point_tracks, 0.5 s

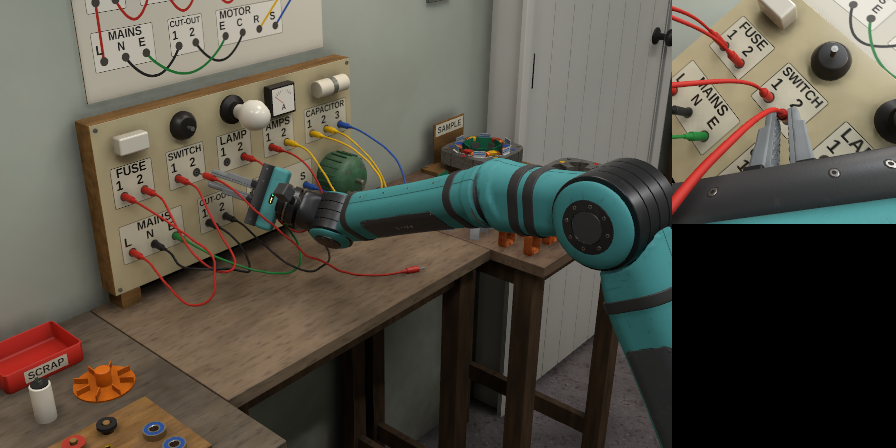R -211 -79 1454, -94 -32 6, 32 -95 -4, 10. Base. Camera 723, -3 -91 -41
0: (279.8, 200.4, 1.447)
1: (213.6, 186.8, 1.455)
2: (218.9, 170.7, 1.453)
base: (0.000, 0.000, 0.000)

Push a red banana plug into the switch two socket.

0: (274.6, 199.1, 1.454)
1: (209.6, 182.9, 1.461)
2: (213.1, 172.2, 1.461)
